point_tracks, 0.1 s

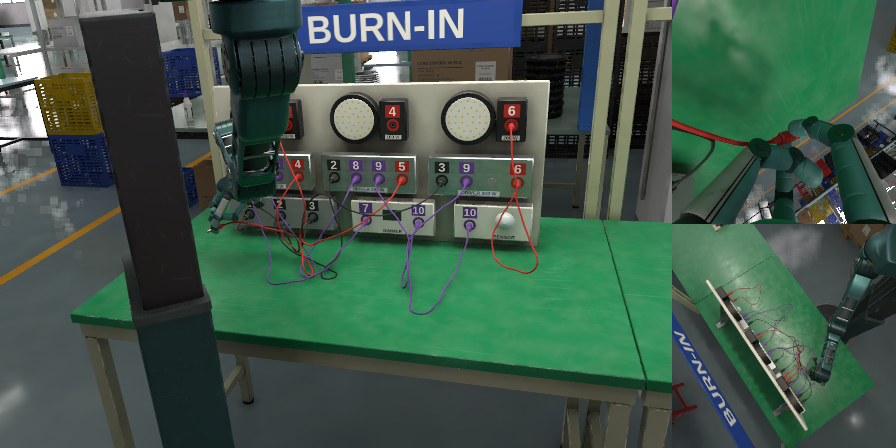R -294 12 1492, -43 88 21, -85 -33 -41, 22, tips 0 30 106, 13 7 148, -11 7 149. Base. Camera 676, -7 -92 -39
0: (236.8, 185.1, 1.468)
1: (225.4, 230.4, 1.501)
2: (209.8, 225.0, 1.484)
3: (0.000, 0.030, 0.106)
4: (0.013, 0.007, 0.148)
5: (-0.011, 0.007, 0.149)
base: (0.000, 0.000, 0.000)

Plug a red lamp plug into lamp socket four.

0: (235.6, 176.2, 1.459)
1: (221.3, 221.1, 1.489)
2: (211.3, 217.5, 1.478)
4: (-0.007, -0.008, 0.132)
5: (0.003, 0.001, 0.141)
